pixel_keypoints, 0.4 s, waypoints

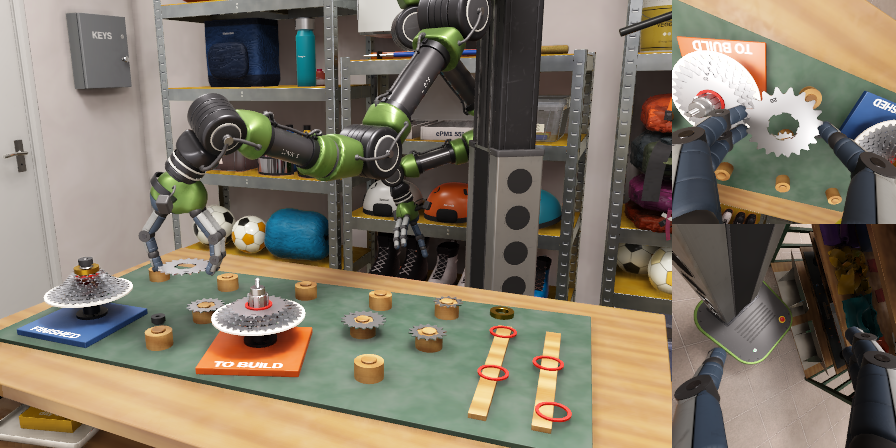R 228 72 1774, 10 93 -34, -59 -22 -78, 126, tips 0 -75 146, 12 74 147, -12 74 147. L -248 64 977, 2 97 24, -99 -1 13, 77, tips 0 47 145, 12 -47 147, -12 -47 147. Base. Camera 1352, -2 -97 -24

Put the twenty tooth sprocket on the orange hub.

R570479500587541500563527500i500500500m500500500 L405453491388557504430565482t500494500i500505500m500505500 B500500500
